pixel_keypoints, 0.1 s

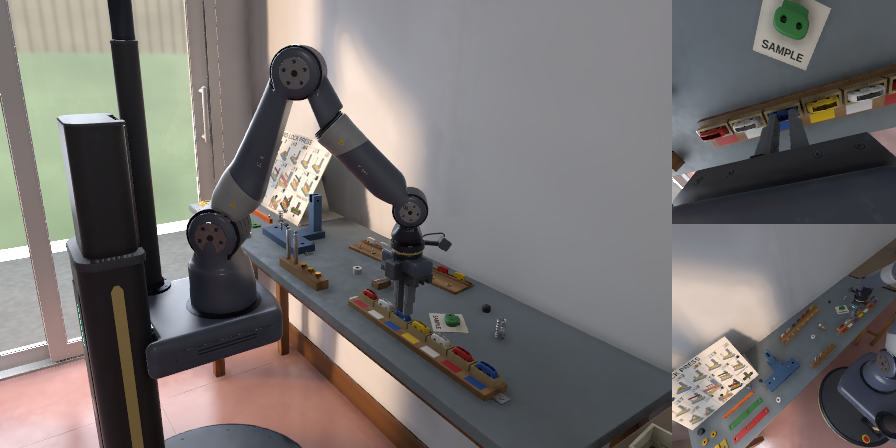R 145 177 1092, -1 94 33, 55 28 -79, 16. Base. Camera 570, 2 -95 -32

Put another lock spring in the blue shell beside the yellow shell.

R569546501560617503573629499 B500500500
